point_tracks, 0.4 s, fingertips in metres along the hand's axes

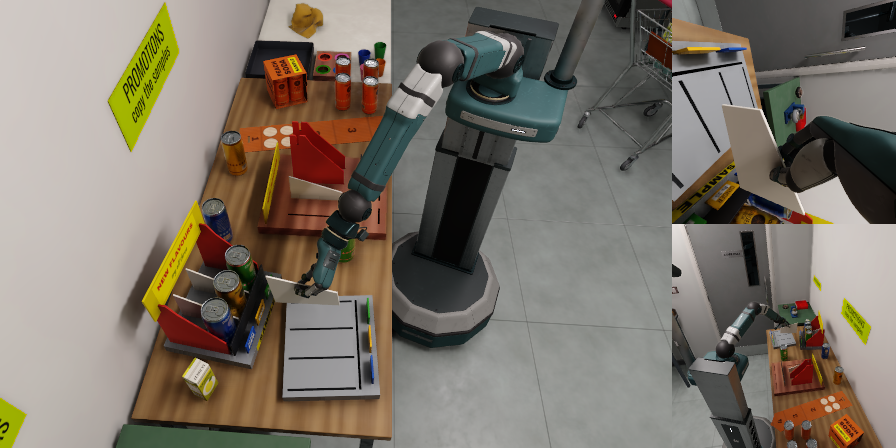R -82 149 1171, -66 45 60, 0 80 -60, 1, tips 15 39 124, 24 55 126, 6 54 126. Base. Camera 2110, -1 -62 -78
0: (333.7, 265.4, 1.098)
1: (301.1, 281.3, 1.177)
2: (300.7, 289.1, 1.164)
3 thumb: (0.015, 0.039, 0.124)
4 index: (0.024, 0.055, 0.126)
5 middle: (0.006, 0.054, 0.126)
base: (0.000, 0.000, 0.000)

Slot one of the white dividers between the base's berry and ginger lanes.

0: (335.8, 271.0, 1.090)
1: (302.7, 287.3, 1.168)
2: (302.5, 294.7, 1.156)
3 thumb: (0.016, 0.045, 0.122)
4 index: (0.023, 0.052, 0.124)
5 middle: (0.006, 0.051, 0.124)
